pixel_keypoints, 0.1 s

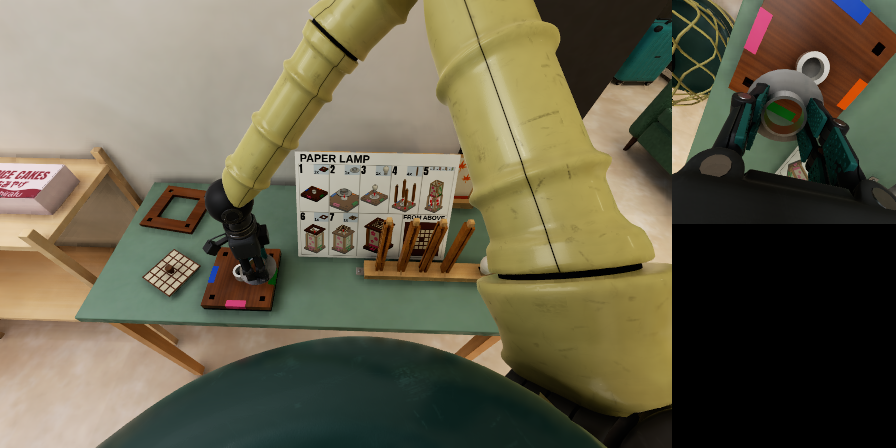R -197 100 739, 1 62 78, -21 -76 61, 45. Base. Head -15 52. Camera 745, 0 -62 -78

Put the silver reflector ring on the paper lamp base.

R389509508404566512403539503
